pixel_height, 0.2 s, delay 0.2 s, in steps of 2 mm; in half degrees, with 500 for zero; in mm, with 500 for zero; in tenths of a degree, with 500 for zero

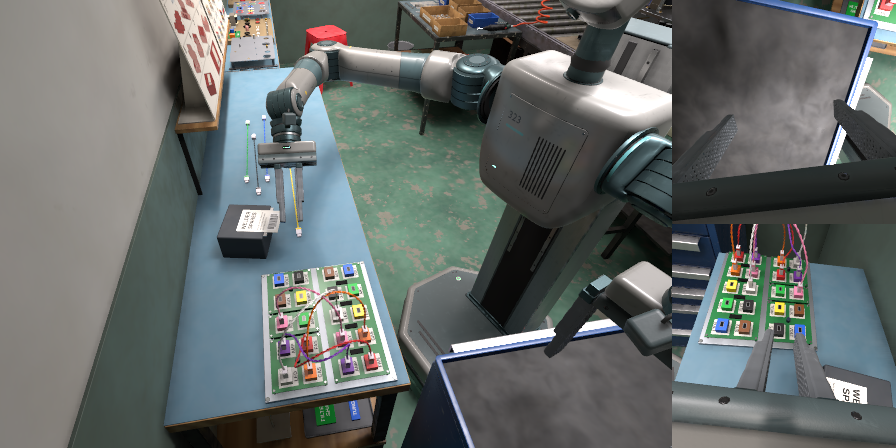R -104 574 613, 6 65 -76, -100 0 -9, 27. L 308 446 171, 0 100 0, -47 0 88, 128. Base. Camera 1509, -1 70 72, 100 1 0

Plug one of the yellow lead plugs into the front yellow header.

R306203447491507499500 L606396532 B500500500
